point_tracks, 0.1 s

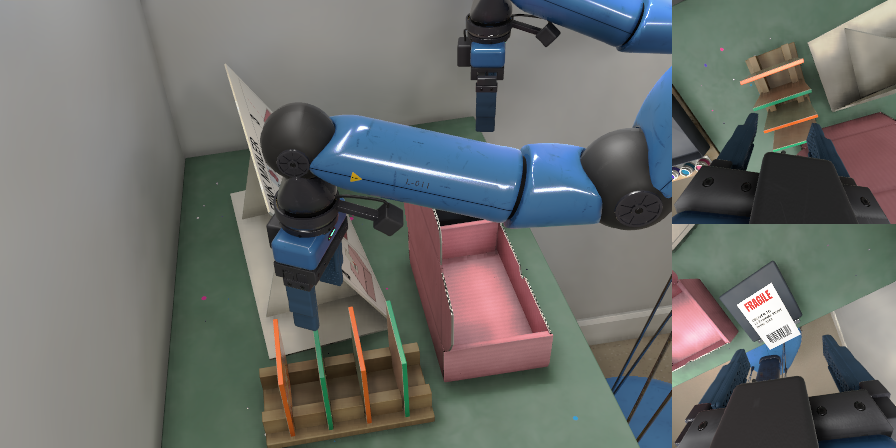R 241 -189 1171, 10 77 64, 18 -64 74, 94. L -20 85 861, 7 74 66, 37 -64 67, 64. Base. Camera 815, -10 -77 -64
0: (487.8, 36.1, 1.095)
1: (484.2, 124.7, 1.129)
2: (486.3, 87.6, 1.214)
10: (308.1, 219.3, 0.782)
11: (331.2, 270.9, 0.890)
12: (303.6, 321.2, 0.833)
base: (0.000, 0.000, 0.000)

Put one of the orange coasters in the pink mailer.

0: (488.2, 35.9, 1.095)
1: (484.5, 124.6, 1.129)
2: (486.5, 87.4, 1.214)
10: (316.5, 224.7, 0.779)
11: (335.2, 282.9, 0.878)
12: (311.8, 313.3, 0.846)
